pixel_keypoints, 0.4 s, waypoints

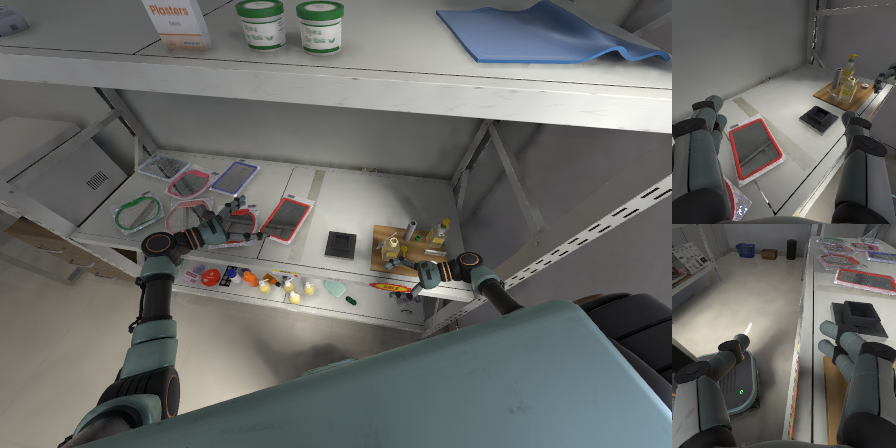R 183 184 749, -92 23 32, -3 -85 53, 78, tips 0 -48 145, 12 47 146, -12 47 146. L -256 -20 696, 74 -36 57, 61 71 -35, 126, tips 0 75 145, 12 -74 147, -12 -74 147. Base. Camera 833, 0 -59 -81

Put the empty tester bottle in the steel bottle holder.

R592574501557606497552559505t500499501i500500500m500500500 L375511501428515501405465500 B501469579
